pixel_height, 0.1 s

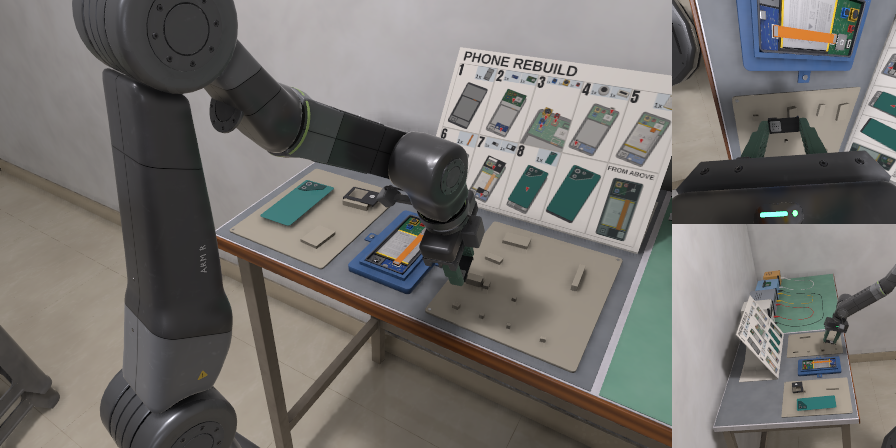R 164 538 656, 29 92 26, 42 -37 83, 43. Base. Camera 602, -3 57 82, 100 6 0

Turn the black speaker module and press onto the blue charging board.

R452261064495482497496 B500500500
